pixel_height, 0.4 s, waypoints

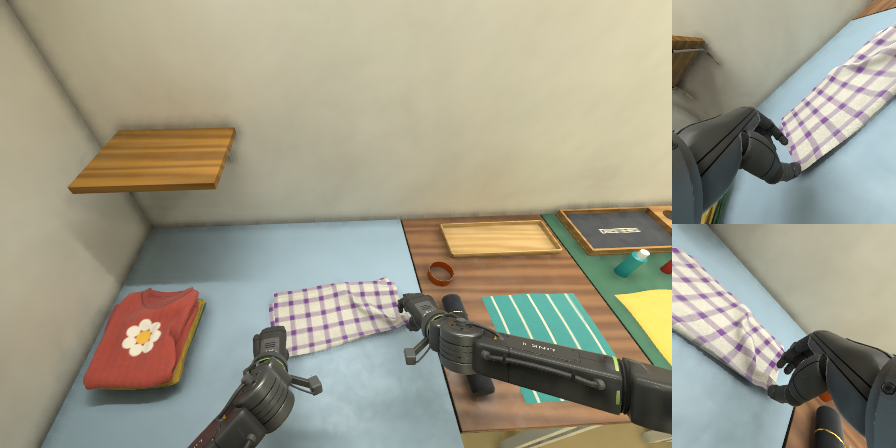R 163 654 332, -5 97 22, -25 -22 94, 24, tips 13 21 105, 18 58 105, 3 58 105, -11 58 102, -23 60 92. L -117 654 260, -4 97 22, 16 22 -96, 17, tips 13 -19 105, 13 -60 105, 5 -36 62, -9 -33 56, -18 -33 50. Base. Camera 706, 0 72 70, 100 0 0

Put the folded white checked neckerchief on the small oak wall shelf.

R408313075491499498501t500500500i500500500m500500500l500499500 L279341075491509498501t500500500i500501500m500500500r500500500l500500500 B500500500
